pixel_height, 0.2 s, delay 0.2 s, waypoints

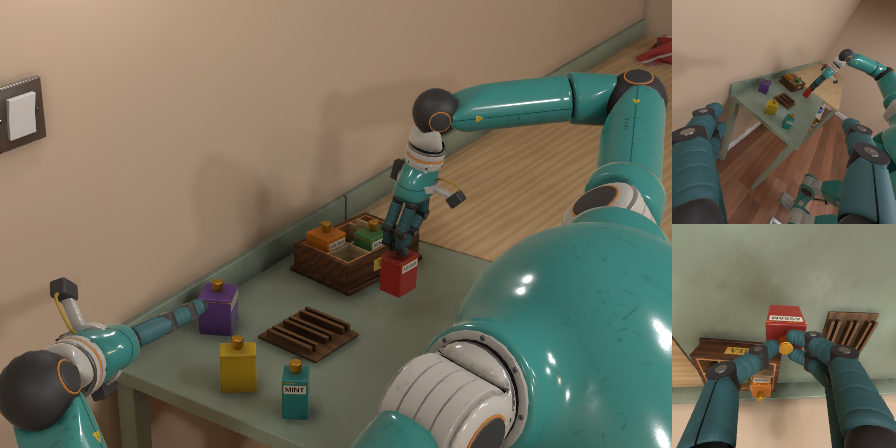R 115 782 1627, -18 98 10, -54 -1 -84, 8, tips 0 -14 145, 12 11 146, -12 12 147. L -214 618 1062, 19 27 94, 92 -38 -8, 126, tips 0 75 145, 12 -74 147, -12 -74 147. Base. Camera 918, 0 42 91, 100 -1 0

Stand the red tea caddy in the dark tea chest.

R370203170501498500492t500508497i500494498m500494498 L133327301500500500500 B500500500
